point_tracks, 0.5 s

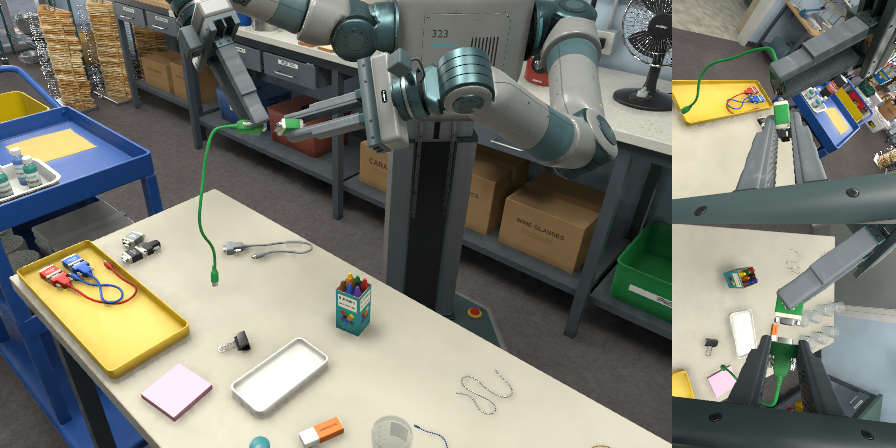R -120 -152 812, 45 89 1, 37 -18 -91, 30. L -62 -146 834, -91 17 38, -11 -98 18, 15. Camera 680, 0 -84 -54
0: (216.7, 47.0, 0.811)
1: (249.9, 125.5, 0.834)
2: (257.9, 113.5, 0.789)
10: (367.9, 106.5, 0.789)
11: (293.0, 115.7, 0.837)
12: (295.3, 137.5, 0.831)

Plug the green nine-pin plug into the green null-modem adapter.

0: (221.1, 48.6, 0.813)
1: (256.5, 123.5, 0.823)
2: (259.9, 118.5, 0.804)
10: (365.1, 106.4, 0.789)
11: (290.7, 120.2, 0.836)
12: (292.1, 132.8, 0.832)
